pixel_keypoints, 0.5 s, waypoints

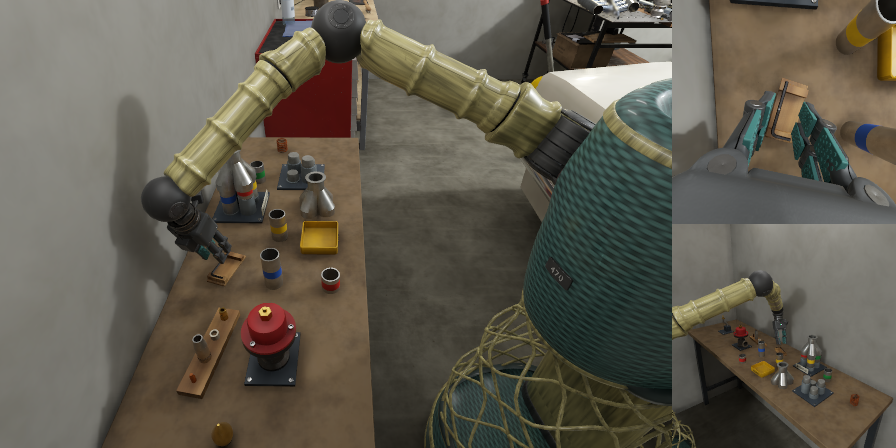R -295 63 949, 13 48 87, 95 19 -25, 34. Camera 735, 0 -76 -64

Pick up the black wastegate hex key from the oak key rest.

R357505511369534511387542510
